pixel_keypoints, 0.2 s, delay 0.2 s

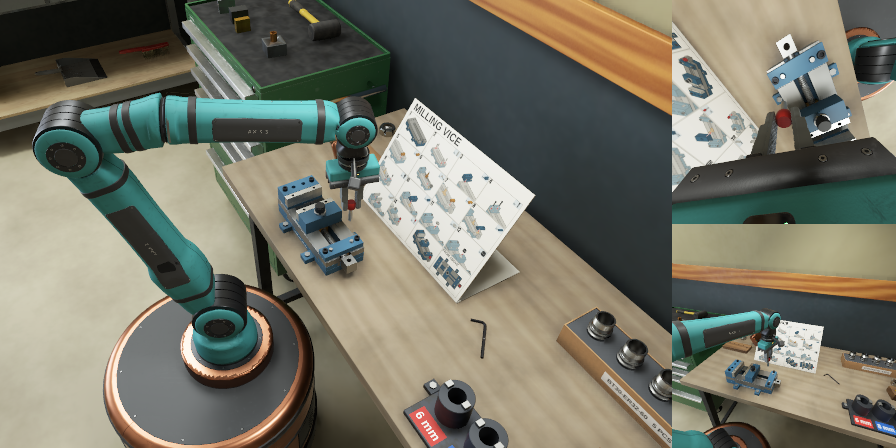R 35 -47 1302, -1 71 71, -97 16 -18, 20. Camera 1842, 1 -72 -70

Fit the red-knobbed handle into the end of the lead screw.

R515460469517519469509521471
